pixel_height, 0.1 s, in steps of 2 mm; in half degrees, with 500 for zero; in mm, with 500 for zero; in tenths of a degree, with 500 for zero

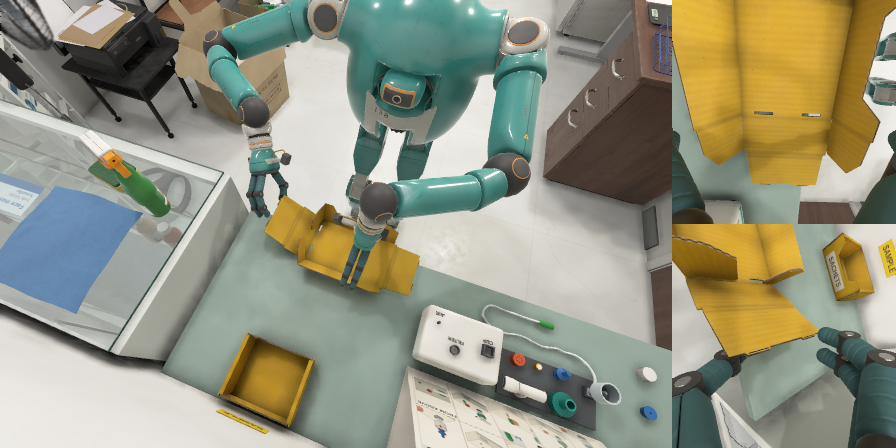R -157 715 403, 15 64 -75, -46 -63 -63, 66, tips 0 -42 145, 12 41 146, -12 41 146. L 70 738 297, -5 100 0, 37 2 93, 126, tips 0 101 126, 12 -103 129, -12 -102 129. Base. Camera 1651, 1 90 44, 100 -1 0

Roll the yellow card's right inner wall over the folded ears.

R272206468500500500501t500500500i500500500m500500500 L361250453501500499500t500500500i500500500m500500500
